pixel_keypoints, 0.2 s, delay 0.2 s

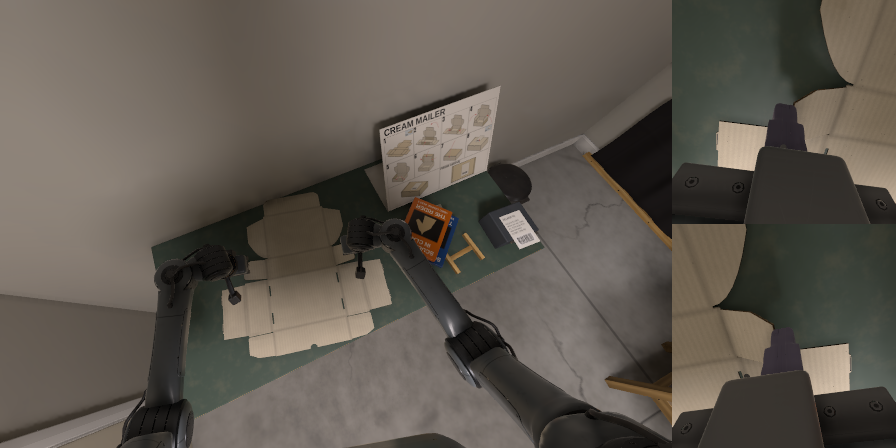R 62 77 864, 0 25 97, 98 -20 5, 0. L -294 142 837, -4 25 97, 98 -18 9, 0. Base. Head -8 68. Camera 885, 0 -37 -93

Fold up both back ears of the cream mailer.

R527524512517536510527534511 L385566511404570509398571510 B500500500
